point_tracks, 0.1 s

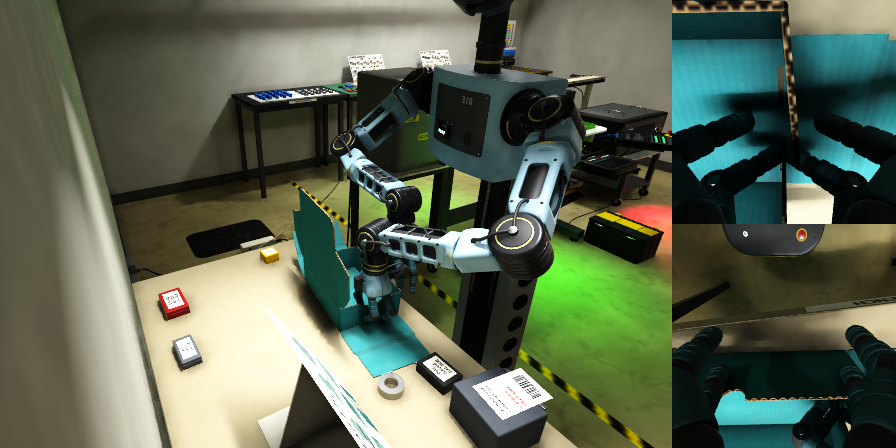R 153 143 1107, -4 90 43, 40 41 -82, 101, tips 19 -58 131, 19 59 131, -19 59 131, -19 -59 131. L 88 223 1022, 0 89 46, 39 42 -82, 41, tips 19 29 113, 19 -28 112, -19 -7 121, -19 7 121. Base. Camera 689, -1 -89 -46
0: (397.9, 236.6, 1.056)
1: (381.8, 265.8, 1.157)
2: (405.1, 289.4, 1.057)
3: (0.019, -0.058, 0.131)
4: (0.019, 0.059, 0.131)
5: (-0.019, 0.059, 0.131)
6: (-0.019, -0.059, 0.131)
10: (373.2, 273.4, 0.967)
11: (377.2, 322.1, 0.997)
12: (365.6, 307.2, 1.047)
13: (0.019, 0.029, 0.113)
14: (0.019, -0.028, 0.112)
15: (-0.019, -0.007, 0.121)
16: (-0.019, 0.007, 0.121)
base: (0.000, 0.000, 0.000)

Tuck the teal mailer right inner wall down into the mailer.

0: (397.3, 237.0, 1.056)
1: (381.4, 265.9, 1.157)
2: (404.3, 289.7, 1.058)
4: (0.019, 0.058, 0.131)
5: (-0.019, 0.058, 0.132)
10: (373.3, 273.8, 0.968)
11: (376.6, 321.3, 1.002)
12: (366.7, 308.6, 1.044)
13: (0.019, 0.021, 0.121)
14: (0.019, -0.022, 0.116)
15: (-0.019, 0.004, 0.116)
16: (-0.019, -0.004, 0.116)
